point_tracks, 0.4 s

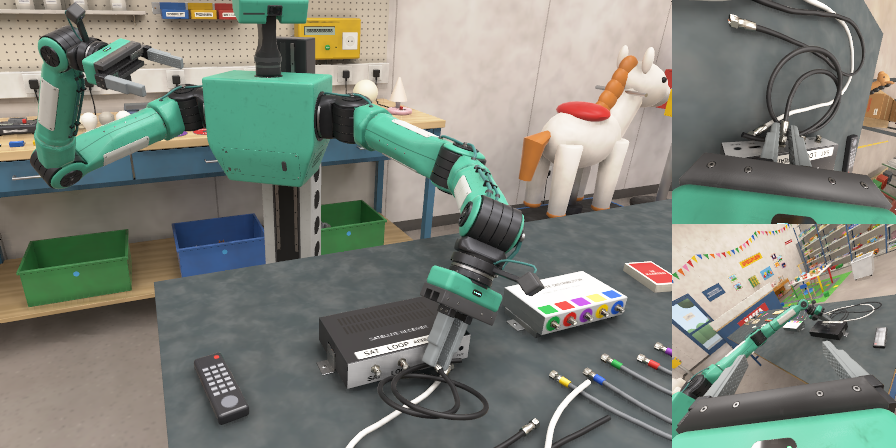R -331 -277 921, 93 30 -18, -34 63 -70, 110. L 144 192 704, -39 92 -8, -79 -38 -49, 14. Camera 492, 1 -92 -40
0: (102.9, 58.8, 0.943)
1: (177.2, 60.3, 0.966)
2: (135.8, 89.8, 0.876)
10: (467.5, 279.5, 0.714)
11: (428.0, 354.4, 0.696)
12: (444.2, 360.2, 0.713)

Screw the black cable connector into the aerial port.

0: (102.4, 58.9, 0.943)
1: (176.6, 60.3, 0.966)
2: (135.2, 89.8, 0.876)
10: (470.2, 280.2, 0.717)
11: (425.6, 352.0, 0.694)
12: (446.5, 361.0, 0.716)
